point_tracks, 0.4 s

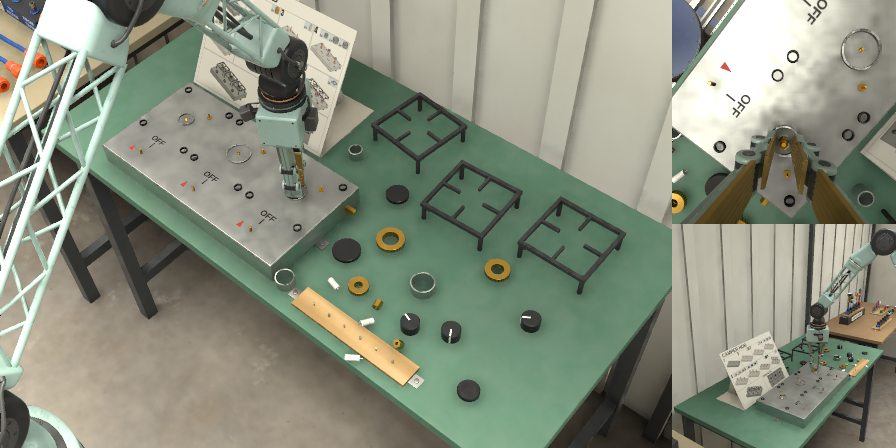R -85 -88 1817, 6 63 78, 18 -77 61, 25. Camera 1435, -6 -63 -78
0: (288.3, 140.5, 1.724)
1: (291.9, 188.9, 1.804)
2: (296.4, 172.9, 1.831)

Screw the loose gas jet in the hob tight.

0: (287.6, 140.6, 1.724)
1: (298.8, 187.8, 1.804)
2: (289.3, 174.1, 1.830)
